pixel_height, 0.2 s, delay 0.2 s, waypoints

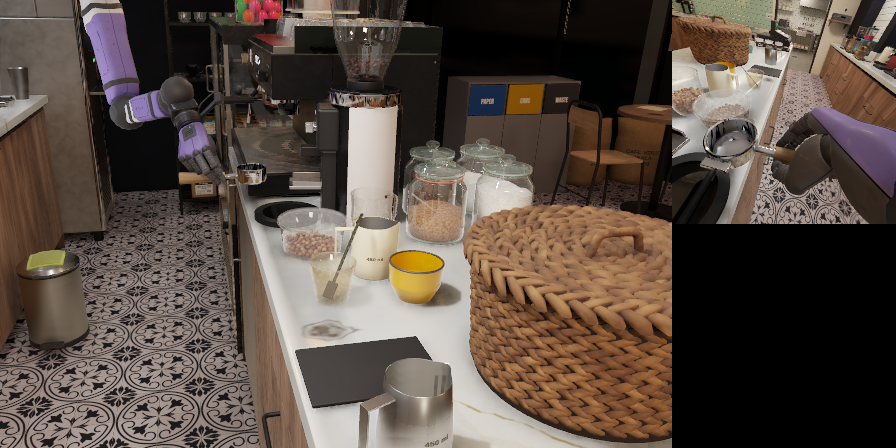R -263 380 1318, 47 88 2, 4 0 -100, 17, tips 15 34 121, 23 66 122, 6 66 122, -8 29 64, -17 31 56. Base. Camera 508, 1 35 94, 100 -2 0

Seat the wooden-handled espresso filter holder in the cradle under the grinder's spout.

R219174130500500499486t503528486i499486496m499486494r500500499l500500502 B478500500
